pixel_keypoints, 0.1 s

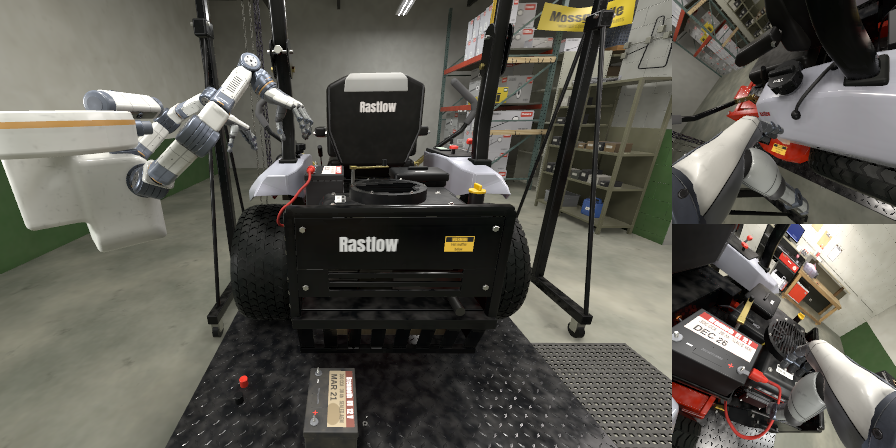R -127 -269 926, 9 94 32, 99 -5 -12, 56, tips 15 12 125, 21 82 125, 4 82 125, -13 82 121, -28 85 110. L -391 -318 1276, 1 94 33, -72 24 -65, 96, tips 15 12 123, 21 -106 124, 4 -106 125, -13 -107 122, -28 -104 102. Camera 1476, -1 -94 -33

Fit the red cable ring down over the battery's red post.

done
